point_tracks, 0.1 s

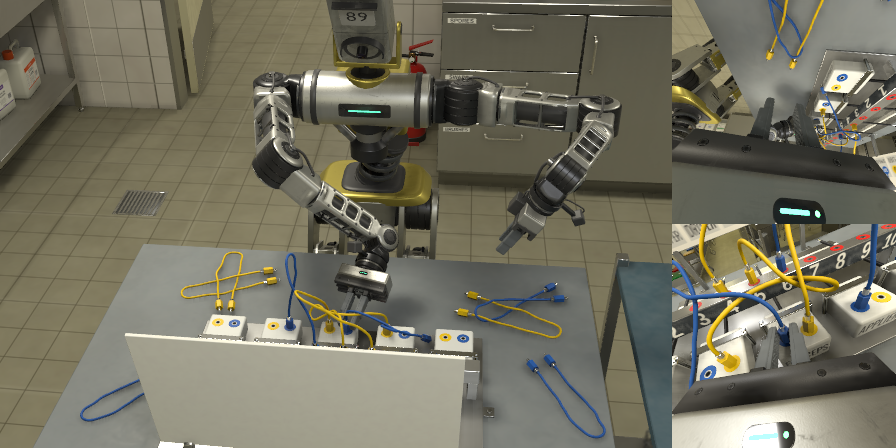R 25 203 1767, -35 81 -47, -92 -20 35, 15. L 346 39 1747, -44 64 64, -32 55 -77, 28. Base. Camera 1240, -4 -82 -57
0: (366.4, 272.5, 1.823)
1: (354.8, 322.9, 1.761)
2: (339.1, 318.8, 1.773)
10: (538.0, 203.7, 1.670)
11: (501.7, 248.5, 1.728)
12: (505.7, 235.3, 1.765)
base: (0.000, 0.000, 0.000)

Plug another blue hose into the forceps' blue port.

0: (366.4, 274.5, 1.825)
1: (351.6, 324.1, 1.765)
2: (342.6, 321.8, 1.772)
10: (538.0, 204.0, 1.670)
11: (501.7, 248.7, 1.728)
12: (505.7, 235.5, 1.765)
